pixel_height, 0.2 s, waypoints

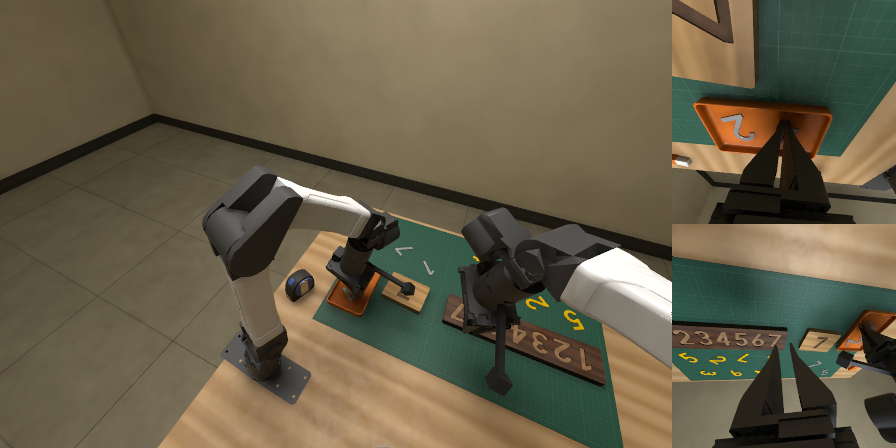R 246 509 262, 0 95 32, -99 -3 10, 16. L 58 631 418, -16 98 14, -57 3 -82, 6. Camera 649, 0 68 73, 100 0 0

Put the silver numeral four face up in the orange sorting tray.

R470329140500500500500 L359293017501500500515
